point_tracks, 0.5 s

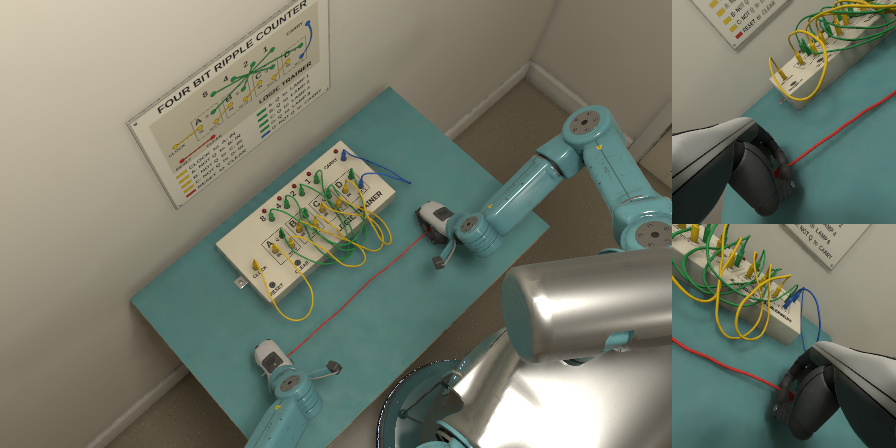R 207 19 1476, -5 39 92, -47 -82 33, 0, tips 17 39 105, 19 54 108, 6 45 64. L -121 290 1366, 3 33 94, 70 67 -26, 0, tips 18 -38 106, 19 -53 107, 7 -44 65. Base. Camera 1387, 0 -38 -93
0: (436.5, 209.7, 1.366)
1: (428.5, 235.2, 1.473)
2: (424.0, 227.9, 1.479)
3: (0.017, 0.039, 0.105)
4: (0.019, 0.054, 0.108)
5: (0.006, 0.045, 0.064)
10: (270.2, 353.4, 1.253)
11: (280.5, 364.7, 1.363)
12: (274.1, 357.8, 1.369)
13: (0.018, -0.038, 0.106)
14: (0.019, -0.053, 0.107)
15: (0.007, -0.044, 0.065)
base: (0.000, 0.000, 0.000)

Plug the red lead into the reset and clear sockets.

0: (452.4, 197.5, 1.315)
1: (432.0, 233.0, 1.407)
2: (426.6, 225.8, 1.413)
3: (0.018, 0.044, 0.103)
4: (0.020, 0.048, 0.105)
5: (0.006, 0.045, 0.066)
10: (265.6, 366.3, 1.189)
11: (290.9, 363.7, 1.301)
12: (284.1, 356.5, 1.307)
13: (0.019, -0.043, 0.103)
14: (0.020, -0.048, 0.104)
15: (0.007, -0.045, 0.063)
